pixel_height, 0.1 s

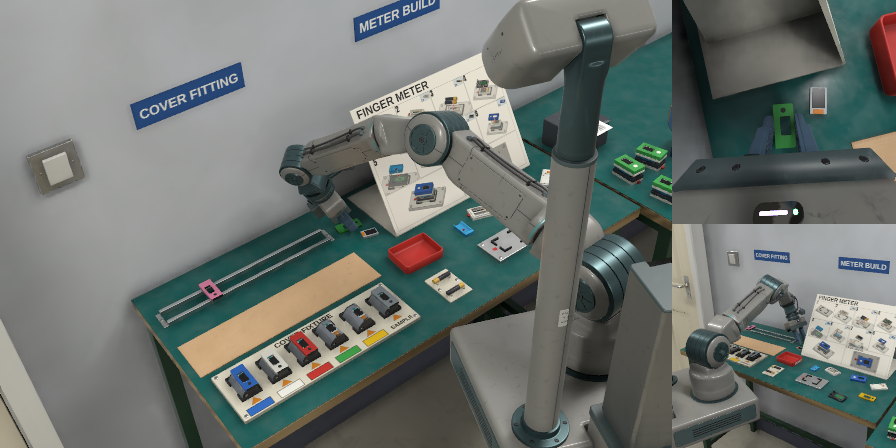R -66 1158 1435, 41 89 20, 43 0 -90, 27. Base. Camera 1174, -5 63 78, 100 8 0

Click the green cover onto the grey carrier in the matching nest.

R347220019500500500473 B500500500
